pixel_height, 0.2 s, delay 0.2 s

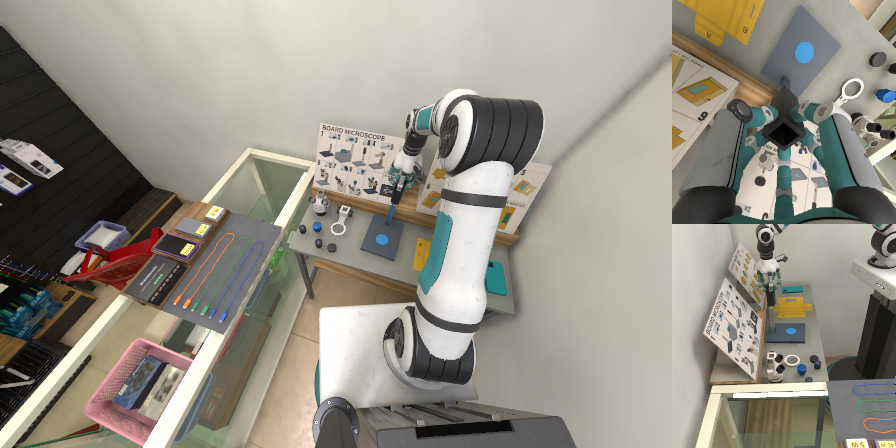R 255 627 631, 1 100 0, -76 1 64, 34, tips 0 -25 146, 24 -8 146, 13 19 146, -16 22 146, -22 -7 146. Base. Camera 927, 0 82 57, 100 0 0

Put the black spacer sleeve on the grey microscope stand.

R399183291502486500485t500520489i473508483m485476483r518477484l528506482 B500500500
